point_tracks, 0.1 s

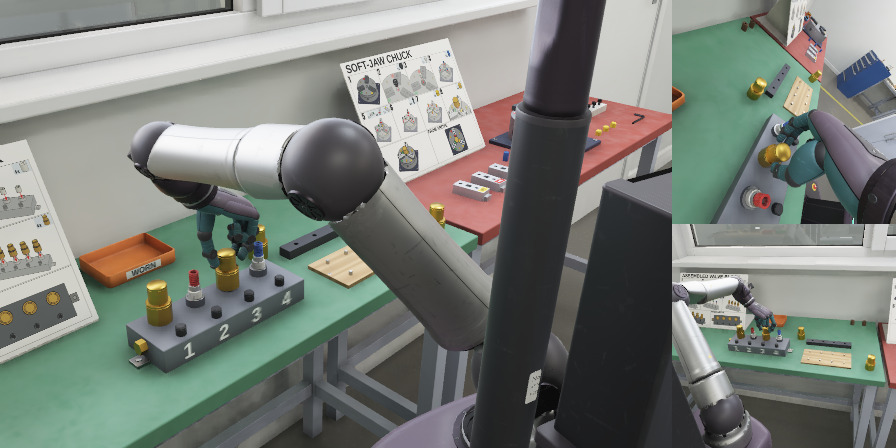R -173 49 1116, -3 90 44, 69 -30 66, 32, tips 15 23 124, 24 69 125, 7 70 126, -10 41 60, -22 40 54. Base. Camera 644, 2 -90 -44
0: (222.5, 183.6, 1.063)
1: (212.7, 259.2, 1.098)
2: (238.6, 248.4, 1.133)
3: (0.015, 0.023, 0.124)
4: (0.024, 0.069, 0.125)
5: (0.007, 0.070, 0.126)
6: (-0.010, 0.041, 0.060)
7: (-0.022, 0.040, 0.054)
base: (0.000, 0.000, 0.000)

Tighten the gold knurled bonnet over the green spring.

0: (221.8, 183.8, 1.062)
1: (220.6, 261.6, 1.093)
2: (230.4, 246.0, 1.139)
3: (0.014, 0.023, 0.124)
5: (0.007, 0.070, 0.125)
6: (-0.010, 0.039, 0.063)
7: (-0.021, 0.039, 0.056)
